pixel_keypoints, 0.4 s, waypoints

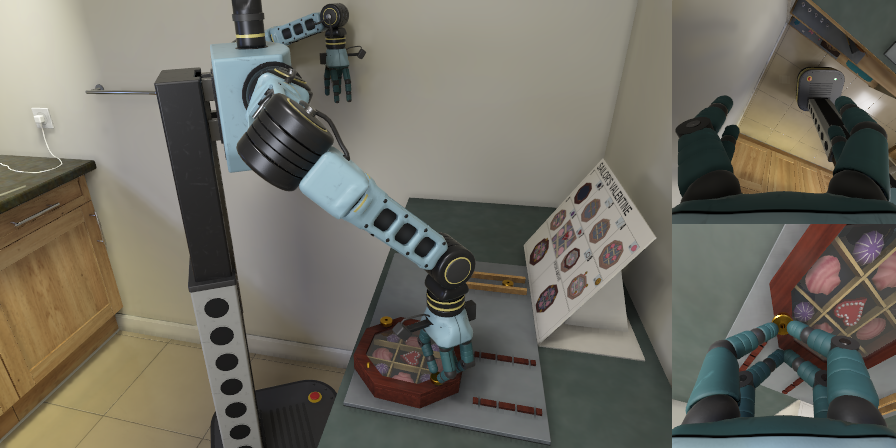R 190 248 816, 11 88 46, -34 -40 85, 8, tips 17 -13 129, 19 11 129, -19 5 130, -19 -5 130. L 5 -397 1450, 4 90 44, 25 42 -87, 106, tips 19 61 131, 19 -61 131, -19 -61 131, -19 61 131. Base. Camera 662, -4 -90 -44

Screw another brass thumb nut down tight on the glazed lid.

R609626494620725478600692511t501486502i500517502m500521501r500479501 L500244498507311495496300501t500500500i500500500m500500500r500500500 B500500500
